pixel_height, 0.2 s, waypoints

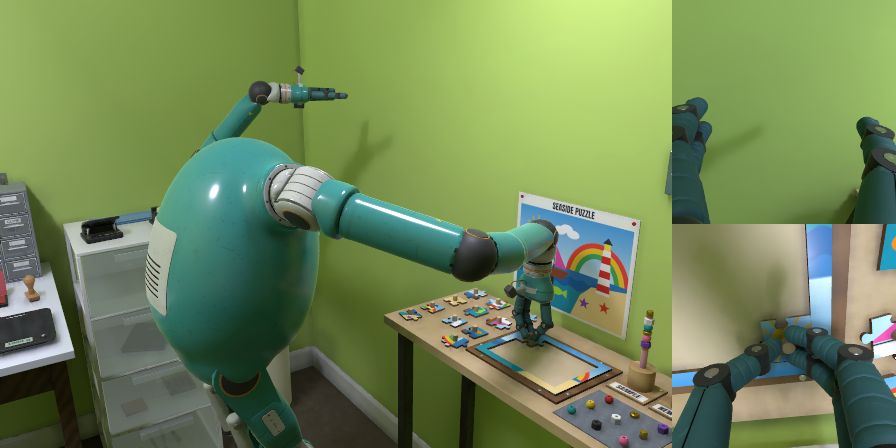R 431 622 1176, -1 100 0, -43 0 90, 1, tips 0 -10 146, 12 9 147, -12 9 146. L -2 117 1793, 96 7 25, 26 -2 -97, 126, tips 0 75 145, 12 -74 147, -12 -74 147. Base. Camera 650, -1 28 96, 100 3 0

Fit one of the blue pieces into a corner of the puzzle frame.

R531332027500500500509t500494500i500505500m500505500 L335094534 B500500500
